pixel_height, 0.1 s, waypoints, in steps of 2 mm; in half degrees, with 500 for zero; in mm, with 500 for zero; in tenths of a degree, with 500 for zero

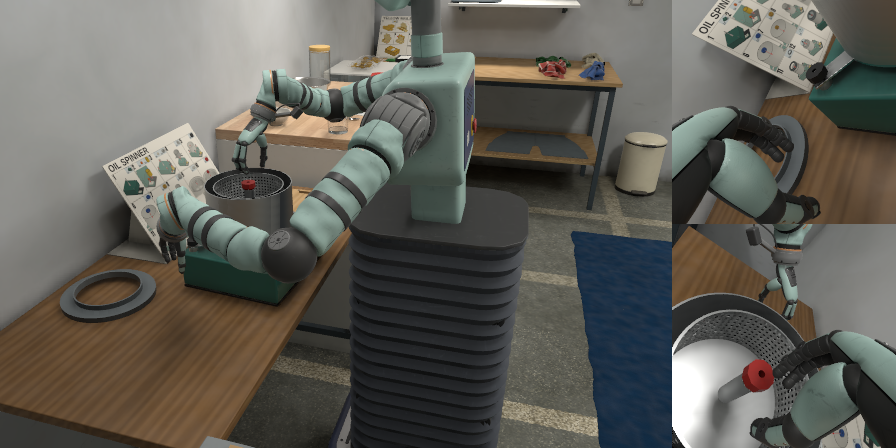R -207 478 1319, 2 100 2, -72 3 -69, 40, tips 12 13 104, 20 65 105, 5 65 105. L -358 619 1096, -2 100 5, 60 6 -80, 46, tips 13 -10 104, 20 -69 105, 5 -69 105. Base. Camera 1501, 0 43 90, 100 1 0

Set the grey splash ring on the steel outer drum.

R271153512500499500501t500499500i500500500m500500500 L146273419506469508501t500501500i500499500m500499500 B500500500
